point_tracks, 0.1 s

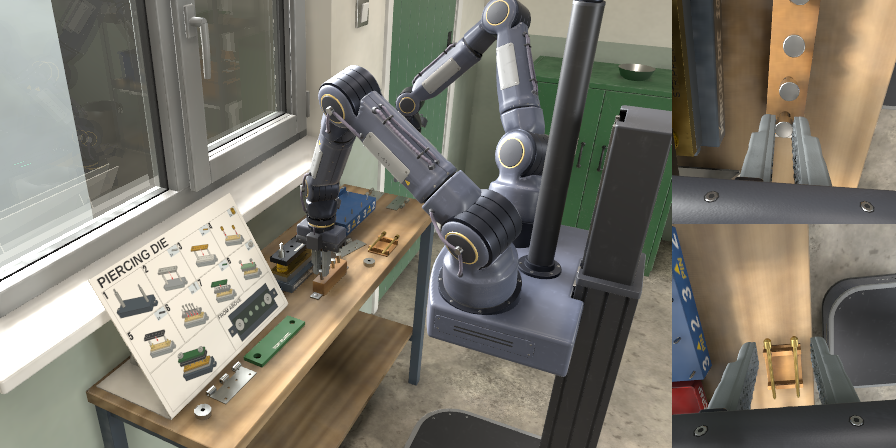R 195 -128 1735, -1 89 46, 89 22 -40, 40. L -35 111 1506, -1 89 46, 89 22 -40, 12. Base. Camera 862, 1 -89 -46
0: (406.8, 137.4, 1.679)
1: (394.1, 175.8, 1.747)
2: (414.1, 179.8, 1.723)
10: (320.6, 225.1, 1.450)
11: (326.4, 270.2, 1.499)
12: (314.7, 266.9, 1.512)
base: (0.000, 0.000, 0.000)

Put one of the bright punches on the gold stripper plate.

10: (320.4, 222.8, 1.447)
11: (324.2, 267.4, 1.499)
12: (316.6, 265.3, 1.507)
